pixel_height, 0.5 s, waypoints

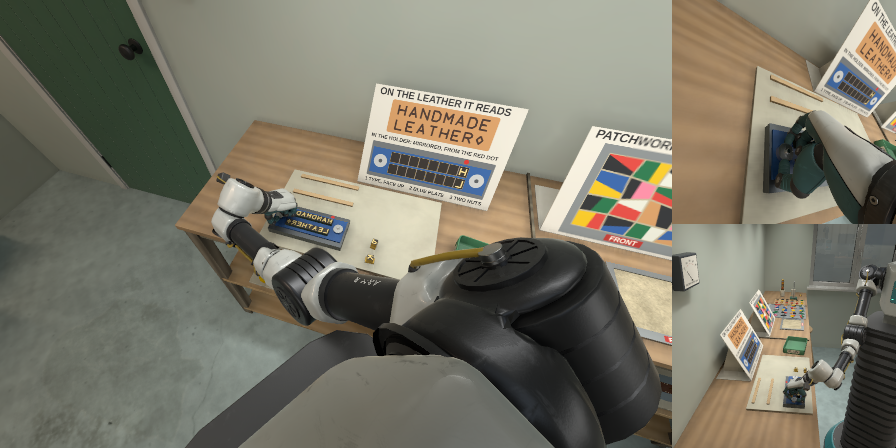R -160 707 524, 0 100 1, 67 0 74, 12, tips 12 28 106, 18 65 107, 6 45 63, -10 43 56, -22 42 51. Base. Head -38 55. Camera 739, 0 82 57, 100 0 0

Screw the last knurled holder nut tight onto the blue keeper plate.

R281216029500501500509t499494501i500506501m500499501r500499500l500500500 B500500500
